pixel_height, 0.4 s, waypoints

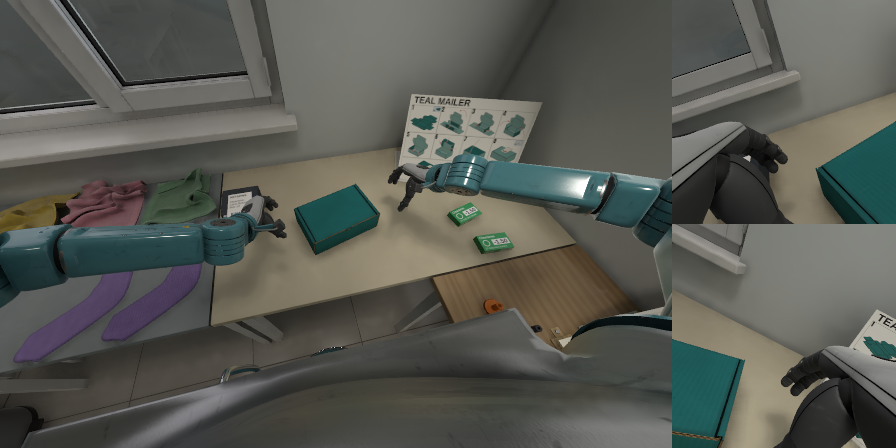R 179 493 446, -29 95 4, -12 -8 99, 84, tips 15 -3 125, 22 97 125, 4 96 125. L -159 495 353, 34 90 28, 39 14 -91, 80, tips 15 0 124, 21 -95 126, 4 -94 125. Base. Head -13 56. Camera 644, 0 83 56, 100 0 0

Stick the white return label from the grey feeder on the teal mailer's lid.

R396192151500500500501t500500500i500500500m500500500 L266220149514499514473t500486500i500514500m500516500 B500500500
